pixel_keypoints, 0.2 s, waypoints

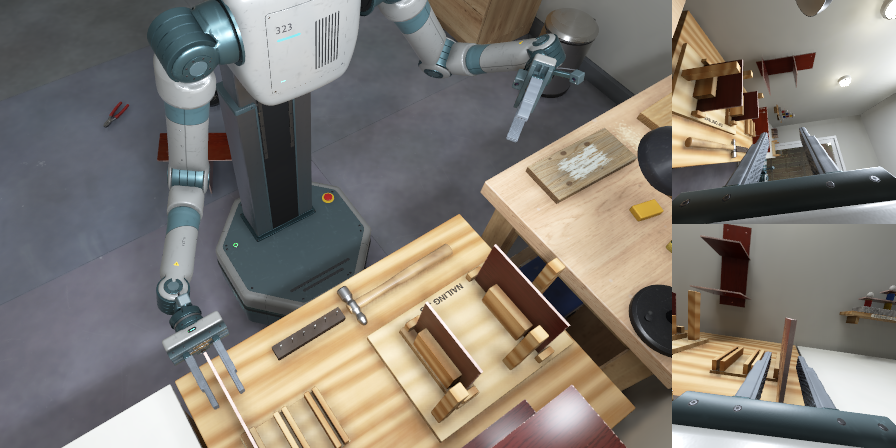R -220 344 1077, 55 72 -42, -84 45 -31, 46. L 393 -213 1151, -43 76 -48, 3 -53 -85, 57. Base. Camera 1987, 3 -52 -85

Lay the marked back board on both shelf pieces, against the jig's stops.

R369690493409750493380777493 L694299500 B500500500
